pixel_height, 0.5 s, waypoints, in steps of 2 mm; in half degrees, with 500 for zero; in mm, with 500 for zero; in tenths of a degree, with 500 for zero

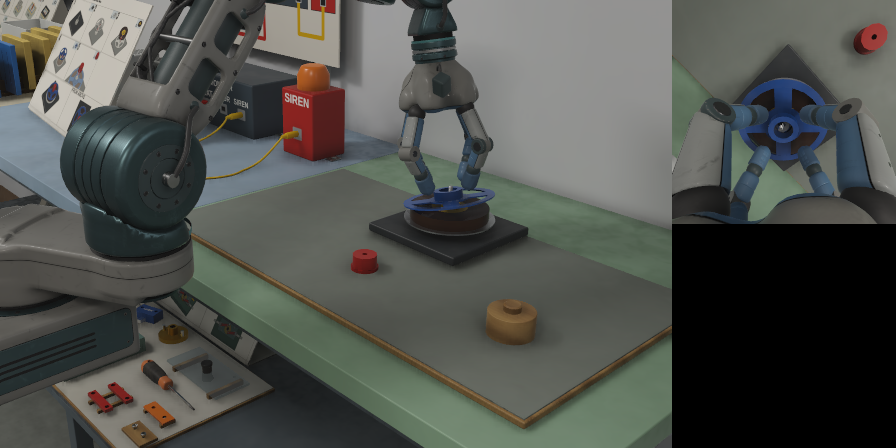R 154 363 1055, 13 98 -15, -66 20 73, 58, tips 0 -38 157, 39 0 157, 0 39 158, -38 0 157. Base. Camera 1308, 0 38 92, 100 0 0

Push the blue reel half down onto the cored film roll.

R446186466499500499501t500500500i501500500m500500500r499500500 B500500500
